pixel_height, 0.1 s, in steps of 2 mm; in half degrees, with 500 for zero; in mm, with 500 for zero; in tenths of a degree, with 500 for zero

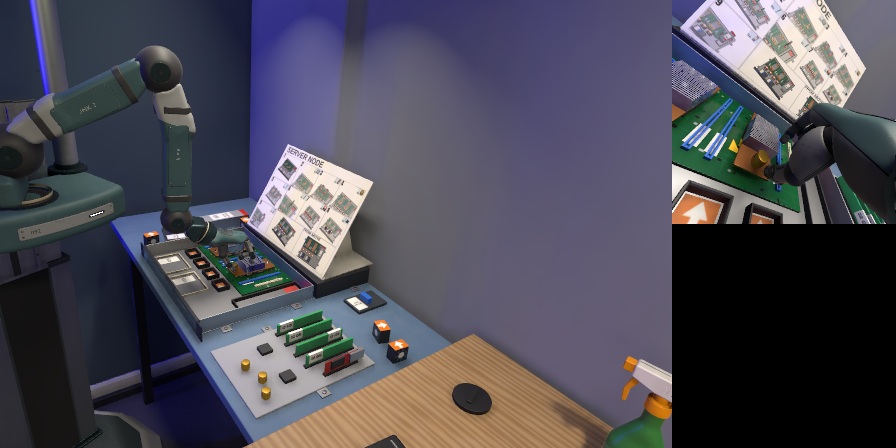R -209 645 1138, 28 95 13, 87 -31 39, 24, tips 15 19 124, 15 74 125, 6 43 74. Base. Camera 1548, 4 40 92, 100 -9 0

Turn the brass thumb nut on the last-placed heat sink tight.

R240261449500496500501t500499500m500500499
